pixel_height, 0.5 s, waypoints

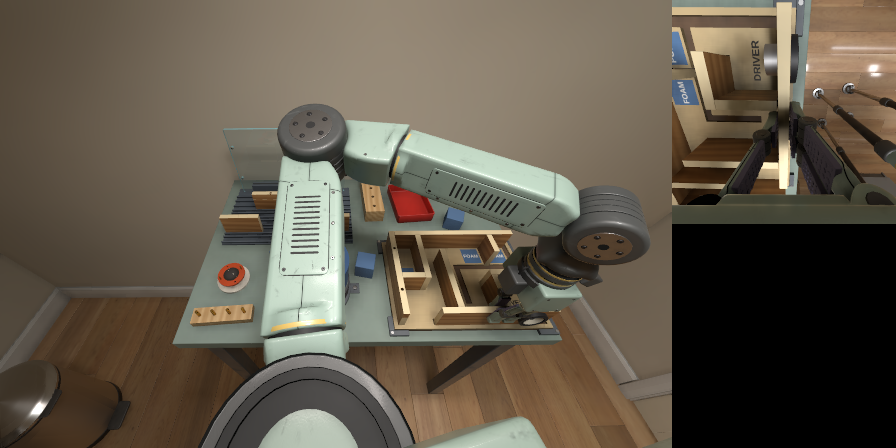R 305 473 203, 1 100 2, 1 2 -100, 12. Base. Head -14 49. Camera 543, 0 75 66, 100 0 0

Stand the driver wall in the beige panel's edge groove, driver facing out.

R498308068500500500490 B500500500 E500500
